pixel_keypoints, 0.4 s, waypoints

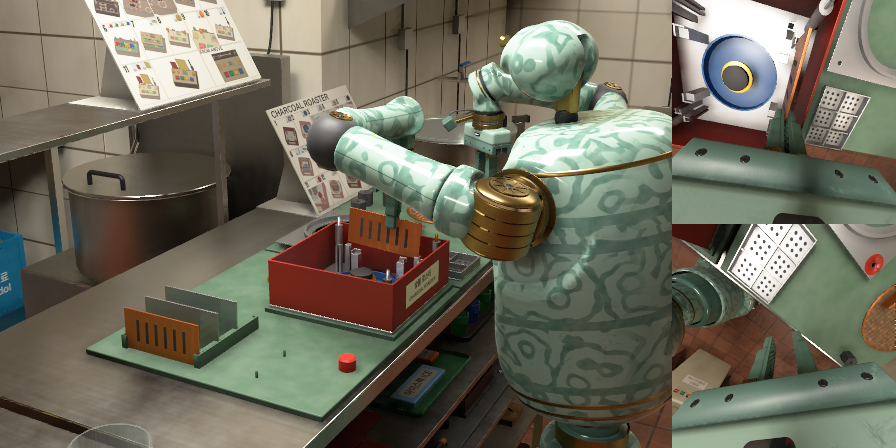R 320 -90 1903, 2 95 33, -41 -29 87, 25. L 112 -5 1770, -5 94 35, 49 -29 83, 2. Base. Camera 1567, -1 -95 -32

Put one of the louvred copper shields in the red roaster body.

R649354500 L554412504555497501552500503 B500500500
